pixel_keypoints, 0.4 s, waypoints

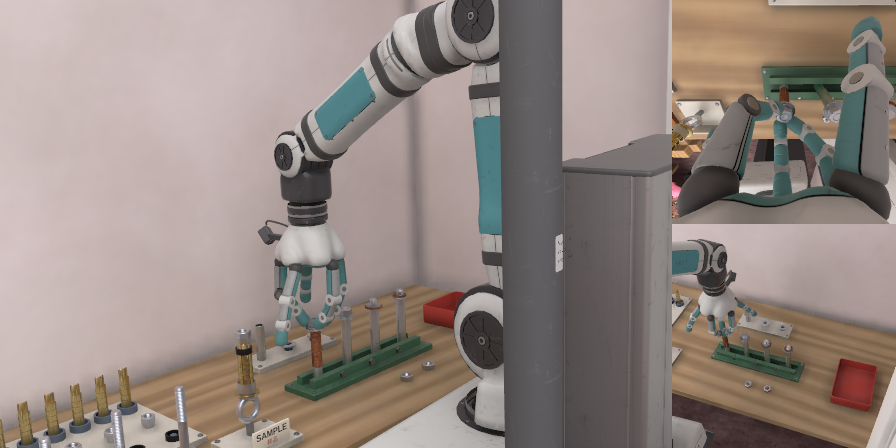R -33 143 1303, 6 98 21, 99 -2 -16, 13, tips 0 -14 145, 99 -33 140, 3 15 145, -12 8 145, -93 -31 143. Camera 1337, -5 -98 -20

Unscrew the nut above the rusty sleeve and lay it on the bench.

R473523499468642488487632511t499529477i496502502m494471480r524484481l504502502
